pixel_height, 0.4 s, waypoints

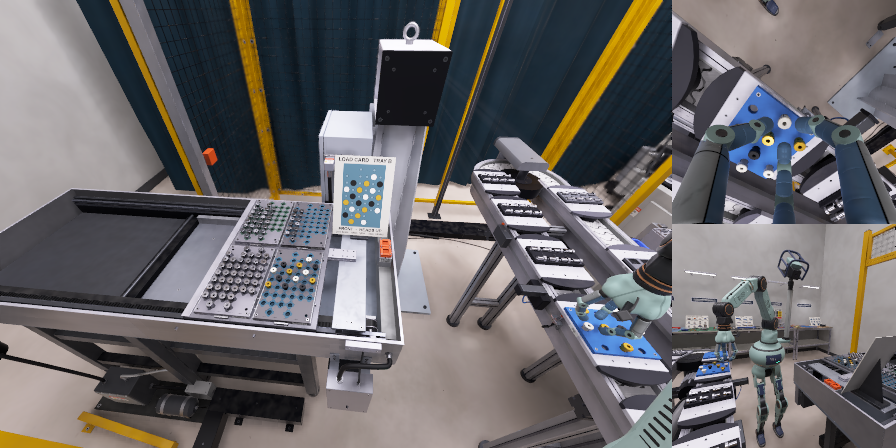R 622 558 283, 0 100 0, -7 0 100, 30, tips 0 -22 147, 20 12 146, -20 12 147. Base. Camera 626, 0 66 75, 100 0 0

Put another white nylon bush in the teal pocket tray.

R589324042500500500501t500500499i500500500m500500500 B500500500
